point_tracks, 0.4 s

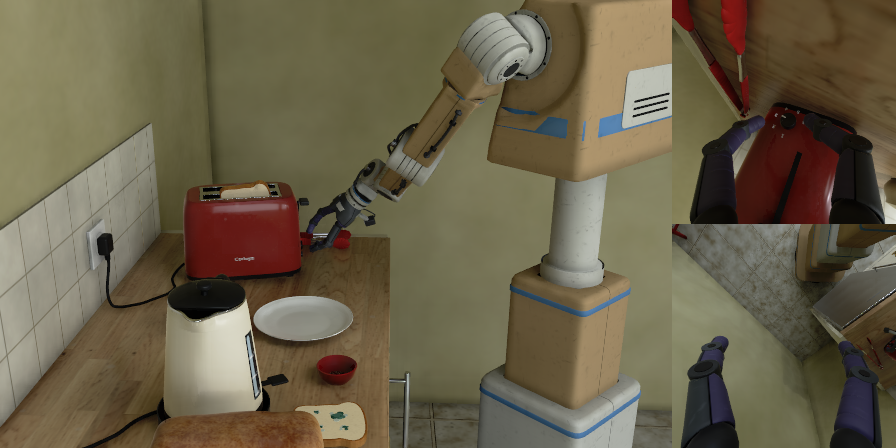R 528 -457 1957, 1 94 33, -75 22 -62, 126, tips 0 -74 146, 0 74 147. L -56 33 1876, -67 60 45, 14 69 -71, 45, tips 0 31 146, 0 -31 147. Camera 1621, 0 -94 -33
0: (547.7, -7.0, 1.917)
1: (560.2, 40.2, 2.002)
2: (526.3, 44.7, 1.912)
3: (0.000, -0.074, 0.146)
4: (0.000, 0.074, 0.147)
10: (345.2, 206.8, 1.822)
11: (313.6, 246.3, 1.853)
12: (310.5, 227.4, 1.899)
13: (0.000, 0.031, 0.146)
14: (0.000, -0.031, 0.147)

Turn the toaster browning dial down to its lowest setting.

0: (547.8, -7.0, 1.917)
1: (560.2, 40.2, 2.002)
2: (526.3, 44.7, 1.912)
10: (344.5, 210.7, 1.829)
11: (311.7, 249.8, 1.854)
12: (310.7, 232.8, 1.906)
14: (0.000, -0.030, 0.147)
